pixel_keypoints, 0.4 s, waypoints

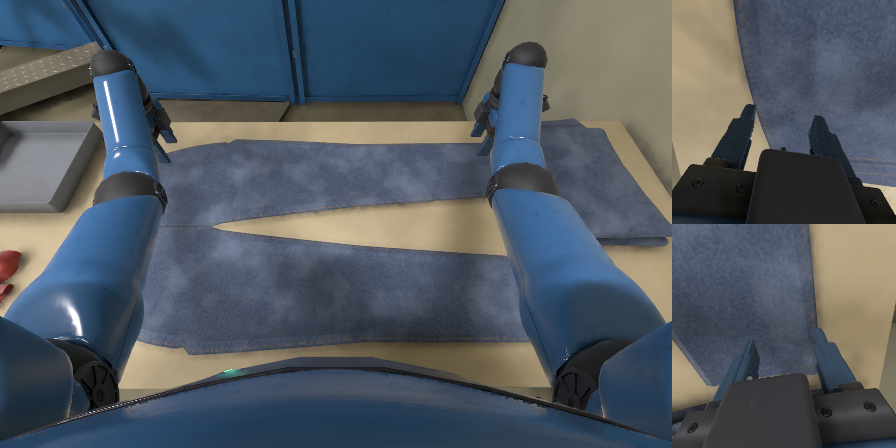R 387 -220 827, 0 50 87, 0 -87 50, 59. L -448 -199 816, 0 50 87, 0 87 -50, 60. Base. Head 0 60. Camera 1461, 0 -50 -87

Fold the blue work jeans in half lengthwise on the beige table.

R656340545 L314350542334417538341384536 B500500500 E499500
